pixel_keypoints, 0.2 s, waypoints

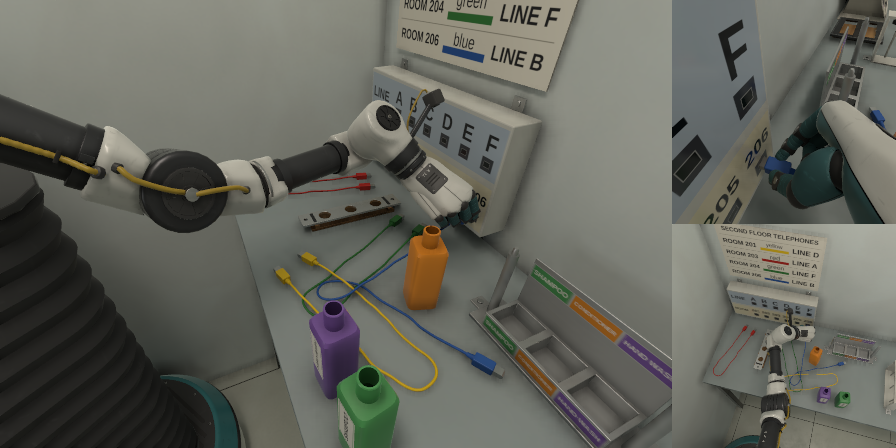R 231 -18 597, 54 47 70, 49 51 -71, 2, tips 14 34 124, 16 59 125, 7 45 63, -10 43 56, -22 42 51. Base. Camera 442, -2 -80 -60

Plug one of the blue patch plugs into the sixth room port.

R607426505624478501631485508t505528487i506470485m500500500r500500500l501499501
